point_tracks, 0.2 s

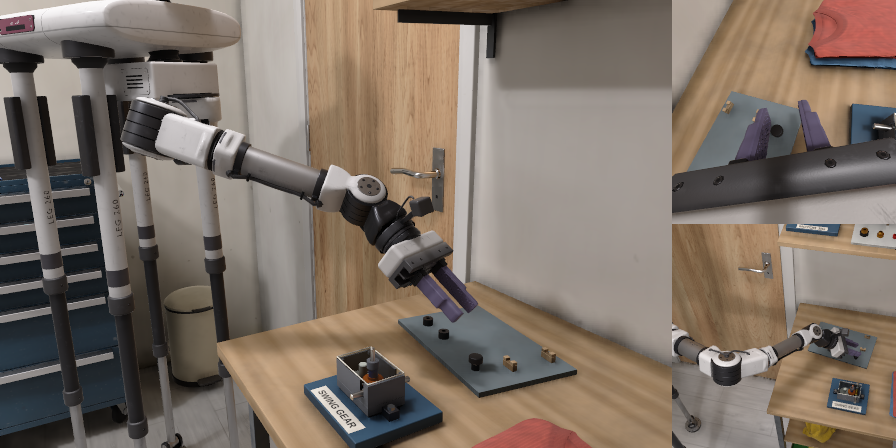R 178 119 769, 61 70 -37, -67 20 -71, 33. Base. Camera 428, -3 -97 -25
0: (404.8, 246.0, 0.814)
1: (468.6, 300.6, 0.788)
2: (449.8, 312.1, 0.750)
base: (0.000, 0.000, 0.000)

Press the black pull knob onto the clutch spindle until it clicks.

0: (417.3, 265.5, 0.836)
1: (480.0, 319.0, 0.810)
2: (462.3, 331.1, 0.772)
